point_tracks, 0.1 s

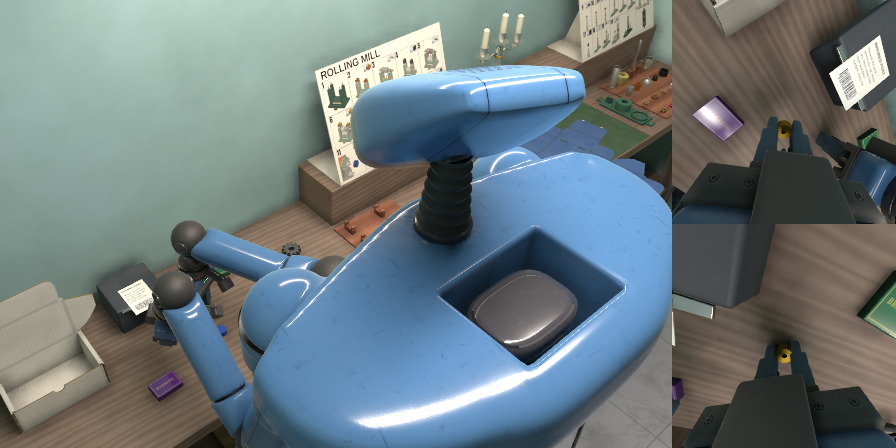R -310 197 1585, -1 75 66, 36 -62 70, 21. L -357 236 1459, -25 50 83, 10 -84 54, 19. Base. Camera 1224, 1 -74 -67
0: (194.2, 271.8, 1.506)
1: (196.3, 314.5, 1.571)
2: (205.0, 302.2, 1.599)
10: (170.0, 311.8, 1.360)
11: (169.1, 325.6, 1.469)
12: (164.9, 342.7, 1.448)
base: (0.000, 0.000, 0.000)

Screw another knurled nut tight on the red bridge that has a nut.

0: (197.0, 266.2, 1.497)
1: (200.9, 305.8, 1.570)
2: (205.2, 299.6, 1.584)
10: (170.9, 309.0, 1.362)
11: (169.0, 327.0, 1.466)
12: (166.8, 335.9, 1.455)
